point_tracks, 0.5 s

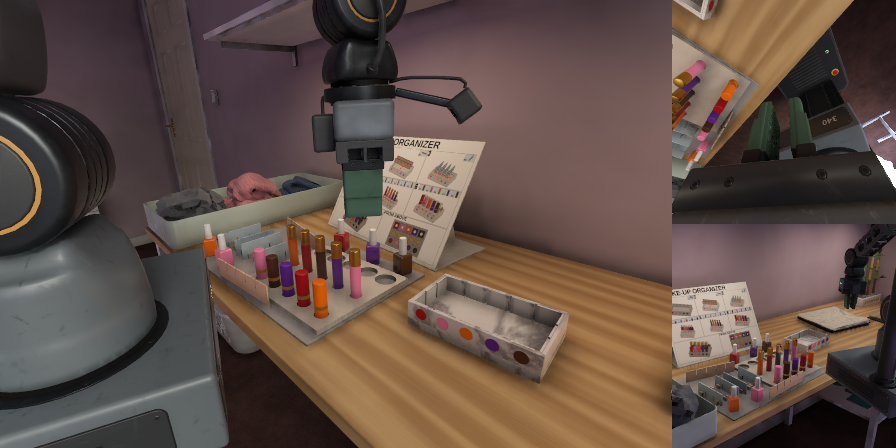R 29 -24 373, 5 94 33, 1 33 -95, 14. Base. Camera 358, -5 -94 -33
0: (358.1, 82.0, 0.334)
1: (360.1, 197.0, 0.389)
2: (362.8, 205.4, 0.356)
base: (0.000, 0.000, 0.000)

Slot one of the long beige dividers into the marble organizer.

0: (299.9, 128.8, 0.439)
1: (311.4, 213.8, 0.494)
2: (303.7, 221.6, 0.463)
